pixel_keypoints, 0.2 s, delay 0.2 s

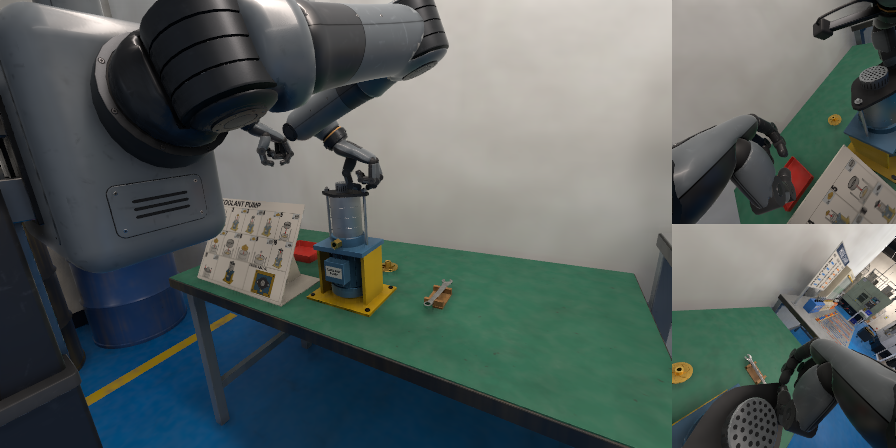R 74 -86 812, 9 96 28, 97 -2 -23, 2, tips 18 32 107, 25 57 109, 6 44 75, -13 41 66. L -182 -178 964, 8 96 28, -80 22 -56, 6, tips 17 -30 108, 25 -62 109, 6 -44 75, -13 -40 67. Base. Camera 456, -8 -96 -27

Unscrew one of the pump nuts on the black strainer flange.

R524379501524450497529450500t500506499i500496497m500500496r500500496 L435352499438412501443412496t500500500i500499500m500501500 B500500500
